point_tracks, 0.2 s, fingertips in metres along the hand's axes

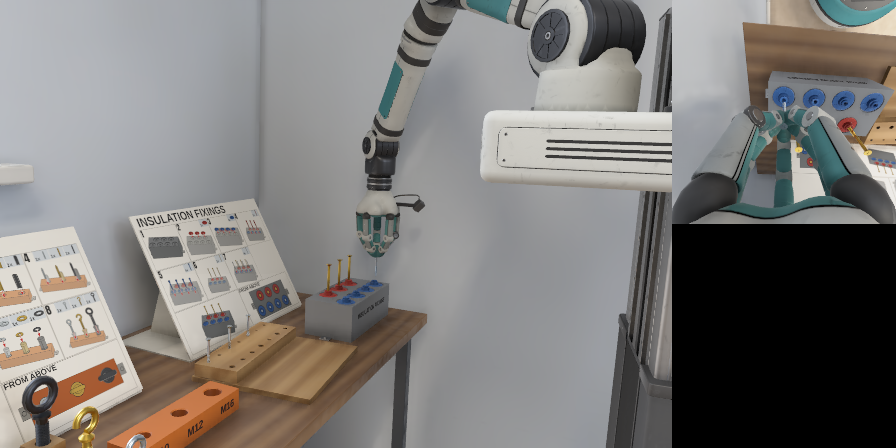R 97 66 1355, -3 99 15, -97 1 -25, 0, tips 0 -9 145, 8 -3 145, 5 5 145, -4 6 145, -8 -2 145. Base. Camera 432, 3 -99 -15
0: (377.6, 200.7, 1.336)
1: (379.4, 250.2, 1.357)
2: (371.5, 250.4, 1.352)
3 thumb: (0.000, -0.009, 0.145)
4 index: (0.008, -0.003, 0.145)
5 middle: (0.005, 0.005, 0.145)
6 ring: (-0.004, 0.006, 0.145)
7 little: (-0.008, -0.002, 0.145)
base: (0.000, 0.000, 0.000)

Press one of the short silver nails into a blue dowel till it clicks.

0: (376.4, 203.3, 1.338)
1: (378.3, 252.7, 1.359)
2: (370.3, 252.9, 1.354)
3 thumb: (0.000, -0.001, 0.141)
4 index: (0.001, 0.000, 0.140)
5 middle: (-0.001, -0.003, 0.139)
6 ring: (0.000, -0.001, 0.140)
7 little: (0.003, 0.001, 0.138)
